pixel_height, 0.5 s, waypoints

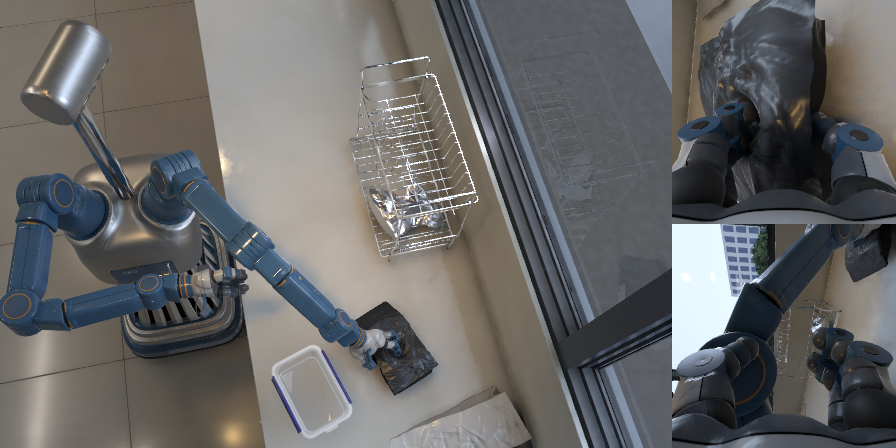R -197 1588 534, 99 0 17, 0 100 0, 48, tips 0 -36 116, 15 35 117, -15 35 118. L 196 1832 396, 65 74 -18, -72 53 -45, 49, tips 0 31 116, 15 -34 118, -15 -45 117. Camera 1870, 3 92 40, 100 -3 0

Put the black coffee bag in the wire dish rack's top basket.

R237278281500500500501t500500500i500500500m500500500 L383353034500500500479t500490499i500504499m499500500
